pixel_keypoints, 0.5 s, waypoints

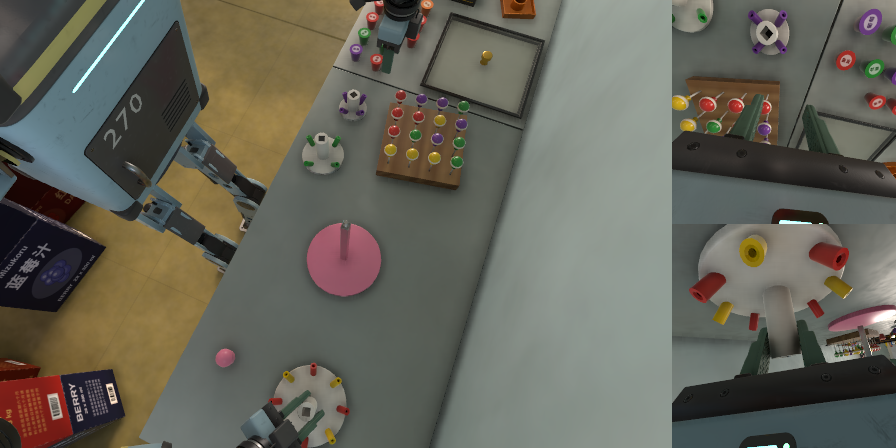R -48 345 673, 57 -21 79, -63 -74 26, 32. L 123 -372 798, 1 32 95, 37 -88 29, 50. Base. Camera 1609, -1 -32 -95

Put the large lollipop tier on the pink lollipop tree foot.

R424840448480784457466754454 L562180500 B500500500
